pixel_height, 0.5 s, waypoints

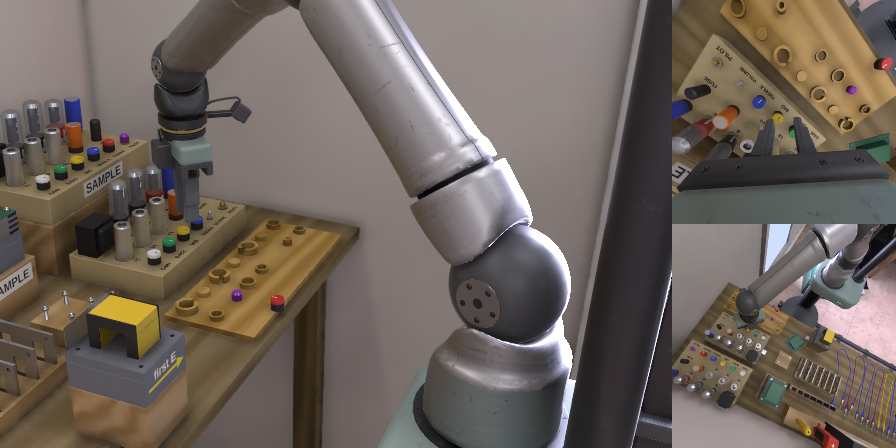R -207 560 1168, 0 100 1, 47 0 -88, 27. Camera 660, 1 44 90, 100 -3 0

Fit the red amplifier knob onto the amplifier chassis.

R257249088500517500508
